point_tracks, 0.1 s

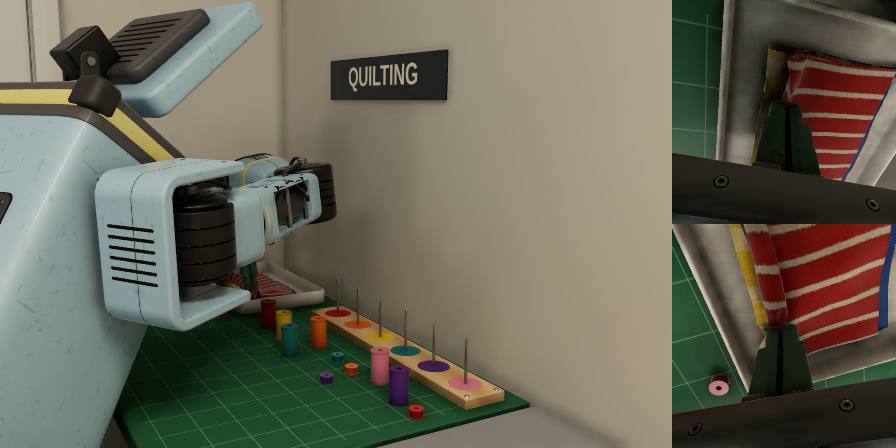R -176 121 1469, 13 96 24, 87 -22 43, 2. L -250 99 1611, 12 96 24, 88 -21 43, 2. Base. Camera 418, 0 -99 -17
0: (240.4, 225.7, 1.440)
1: (244.8, 282.8, 1.464)
2: (254.6, 280.1, 1.474)
10: (216.5, 215.5, 1.582)
11: (229.3, 265.5, 1.616)
12: (220.2, 267.8, 1.606)
base: (0.000, 0.000, 0.000)

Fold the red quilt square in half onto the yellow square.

0: (238.6, 225.5, 1.438)
1: (242.8, 282.8, 1.462)
2: (251.8, 280.4, 1.470)
10: (215.4, 214.9, 1.582)
11: (227.5, 265.2, 1.614)
12: (219.1, 267.2, 1.606)
